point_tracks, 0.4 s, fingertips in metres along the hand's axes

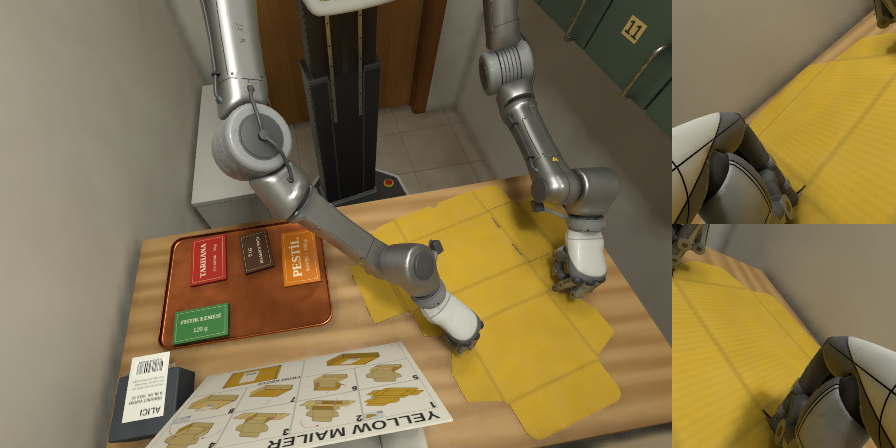R 256 233 704, 17 59 79, 73 46 -50, 0, tips 22 47 87, 19 50 134, 6 47 80, -11 43 72. L 499 141 740, 7 64 76, 1 -77 64, 0, tips 22 -48 87, 19 -51 134, 6 -47 81, -11 -43 71. Base. Camera 751, -7 -52 -85
0: (462.1, 310.9, 0.609)
1: (450.4, 329.2, 0.709)
2: (458.9, 335.1, 0.699)
3 thumb: (0.022, 0.047, 0.087)
4 index: (0.019, 0.050, 0.134)
5 middle: (0.006, 0.047, 0.080)
6 ring: (-0.011, 0.043, 0.072)
10: (584.2, 255.5, 0.649)
11: (555.0, 281.8, 0.747)
12: (558.8, 289.7, 0.734)
13 thumb: (0.022, -0.048, 0.087)
14 index: (0.019, -0.051, 0.134)
15 middle: (0.006, -0.047, 0.081)
16 ring: (-0.011, -0.043, 0.071)
base: (0.000, 0.000, 0.000)

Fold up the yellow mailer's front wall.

0: (464.8, 316.5, 0.601)
1: (452.8, 334.4, 0.701)
2: (461.6, 340.1, 0.691)
3 thumb: (0.022, 0.048, 0.087)
4 index: (0.017, 0.060, 0.136)
10: (586.0, 248.9, 0.652)
11: (556.8, 275.7, 0.750)
12: (560.9, 283.5, 0.738)
14 index: (0.019, -0.050, 0.134)
16 ring: (-0.011, -0.043, 0.072)
base: (0.000, 0.000, 0.001)
